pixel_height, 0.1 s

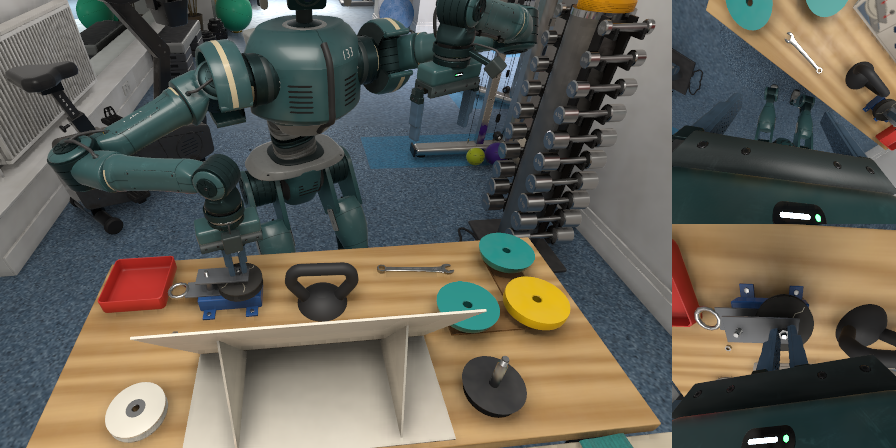R -192 565 557, 1 100 0, 93 -1 36, 12. L 201 343 720, 0 100 0, -87 0 -49, 110. Base. Camera 655, 0 63 77, 100 0 0

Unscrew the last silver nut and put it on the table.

R236266090499461500488 L438125311 B500500500
